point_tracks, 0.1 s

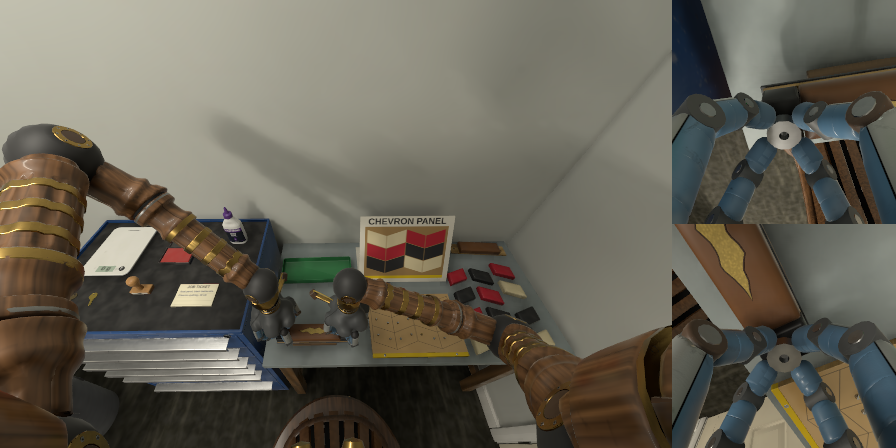R 32 338 773, 0 68 73, 94 -24 23, 26, tips 0 -22 180, 23 0 180, 0 23 179, -23 0 179. L -178 340 772, 0 69 73, 80 -43 41, 27, tips 0 23 178, 23 0 178, 0 -23 178, -23 0 178. Base. Camera 887, 0 -68 -73
0: (346.4, 312.2, 0.685)
1: (338.4, 329.7, 0.767)
2: (351.5, 325.0, 0.778)
3: (0.000, -0.022, 0.180)
4: (0.023, 0.000, 0.180)
5: (0.000, 0.023, 0.179)
6: (-0.023, 0.000, 0.179)
10: (273.0, 312.7, 0.685)
11: (286.5, 323.7, 0.781)
12: (273.4, 332.6, 0.762)
13: (0.000, 0.023, 0.178)
14: (0.023, 0.000, 0.178)
15: (0.000, -0.023, 0.178)
16: (-0.023, 0.000, 0.178)
base: (0.000, 0.000, 0.000)

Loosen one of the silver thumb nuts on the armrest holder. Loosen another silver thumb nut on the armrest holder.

0: (346.3, 312.3, 0.685)
1: (340.7, 328.9, 0.770)
2: (349.1, 326.0, 0.776)
3: (0.000, -0.015, 0.175)
4: (0.012, 0.000, 0.173)
5: (0.000, 0.012, 0.173)
6: (-0.012, 0.000, 0.173)
10: (273.1, 312.9, 0.684)
11: (284.4, 325.3, 0.777)
12: (276.0, 330.8, 0.766)
13: (0.000, 0.013, 0.173)
14: (0.009, 0.000, 0.170)
15: (0.000, -0.008, 0.170)
16: (-0.008, 0.000, 0.171)
